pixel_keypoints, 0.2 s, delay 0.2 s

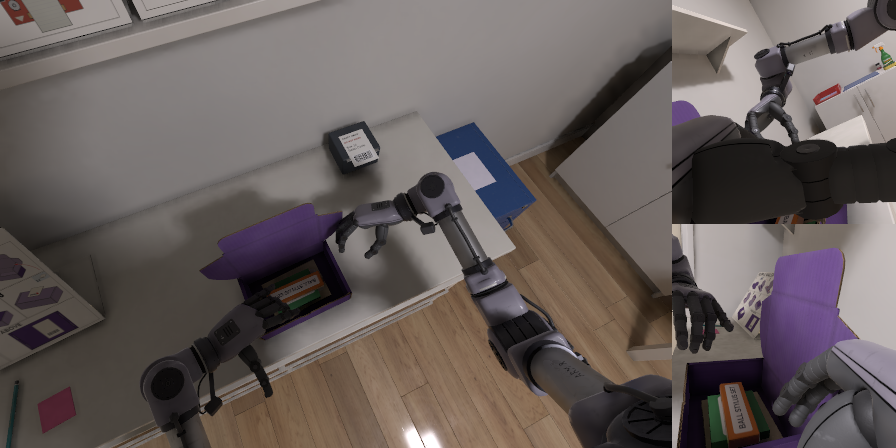R 46 60 765, -35 78 52, -94 -31 -16, 49, tips 15 15 124, 23 79 126, 5 79 125, -14 79 121, -35 79 109. L -124 218 696, 48 13 87, -59 78 21, 89, tips 111 14 61, 25 -100 126, 5 -81 125, -14 -80 122, -41 -108 99. Base. Camera 1662, 0 -42 -91

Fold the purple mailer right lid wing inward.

R550463524535537490512517505t500500500i500500500m500500500r500500501l500500500 L412642567441653553464609552t509491482i500499500m500500500r500500500l499498497 B500500500
